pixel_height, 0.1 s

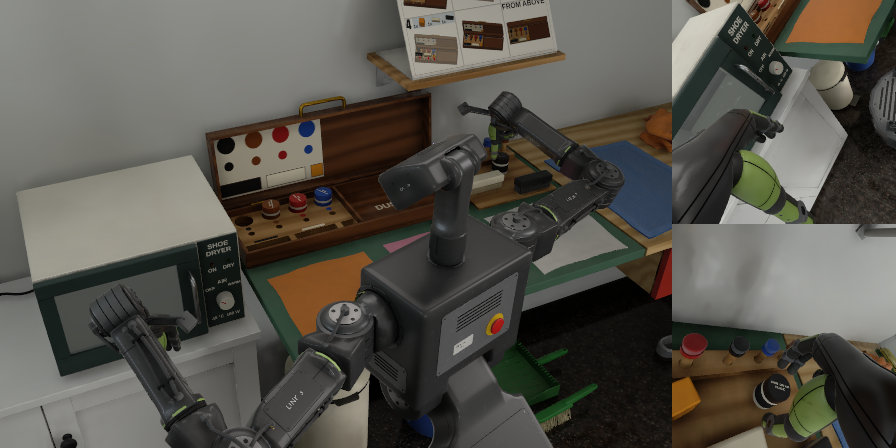R 429 956 1760, 4 99 14, 26 -15 96, 57, tips 15 11 124, 24 82 125, 6 83 125, -10 40 66, -21 39 60. L -308 934 920, -1 100 -9, -11 -9 -99, 96, tips 15 12 123, 21 -106 124, 4 -106 125, -13 -107 122, -28 -104 102. Base. Camera 1056, 0 57 82, 100 0 0

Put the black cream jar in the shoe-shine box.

R501146091496506501499t500500500i500500500m500500500r500500500l500500500 L162365123 B500500500
